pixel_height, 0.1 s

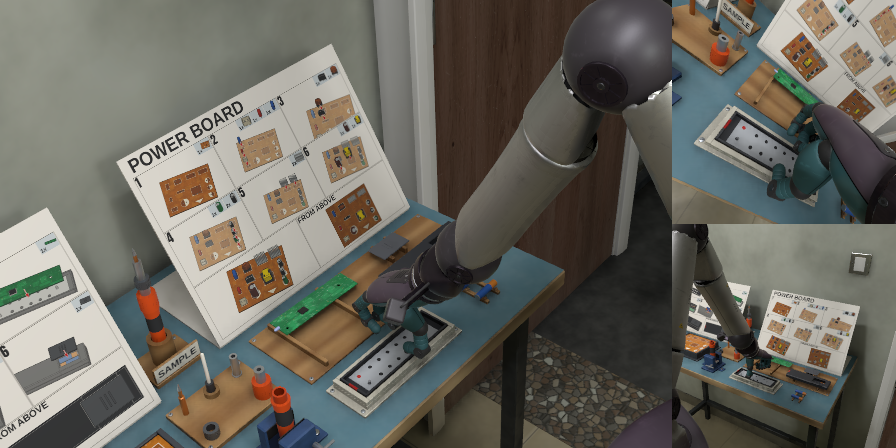R -4 867 866, -1 100 -1, -73 0 69, 27, tips 16 18 107, 16 76 108, 6 43 74, -10 40 66, -22 39 59. Camera 903, -6 60 80, 100 9 0

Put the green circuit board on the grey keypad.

R389335048500500500501t500500500i500499500m500500500r500500500l500500500
